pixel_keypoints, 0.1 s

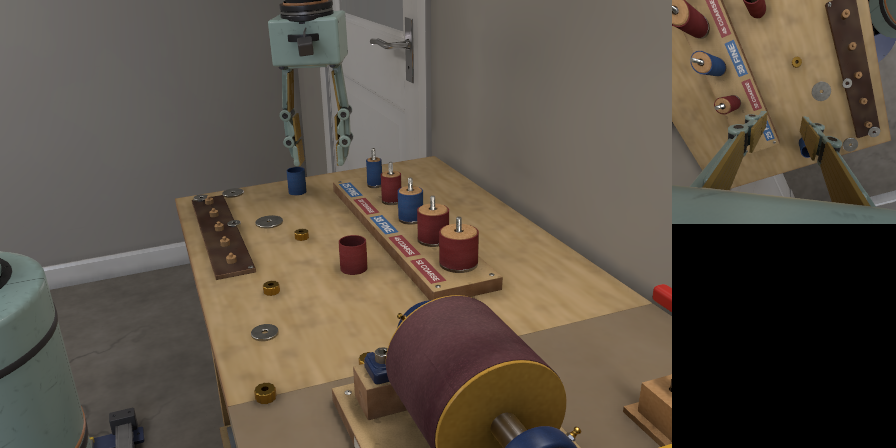R -30 -134 1245, 8 91 41, -98 -1 20, 67. Base. Camera 1300, -6 -91 -41

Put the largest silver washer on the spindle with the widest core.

R454308490482406487437405491 B500500500
